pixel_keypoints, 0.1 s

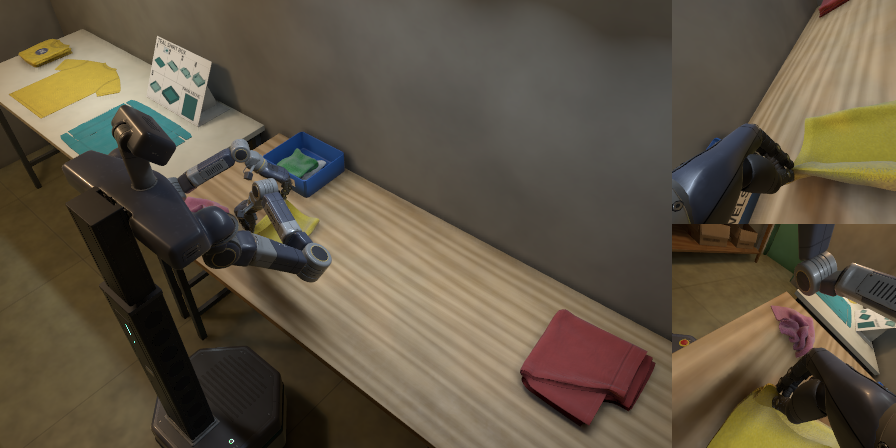R -305 15 2046, 11 73 67, -82 -32 48, 3, tips 15 35 125, 21 53 126, 4 52 126, -13 47 122, -28 49 109. L -199 -106 2160, 10 73 67, -99 10 4, 0, tips 14 -39 125, 21 -53 126, 4 -51 125, -13 -47 122, -28 -49 109. Base. Camera 2305, -6 -72 -69

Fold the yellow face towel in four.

R405466500414506501411504499t503534484i498479490m500490495r500501500l500500500 L440418500443456500448456500t505465483i499521491m501509495r500499500l500500501 B500500500
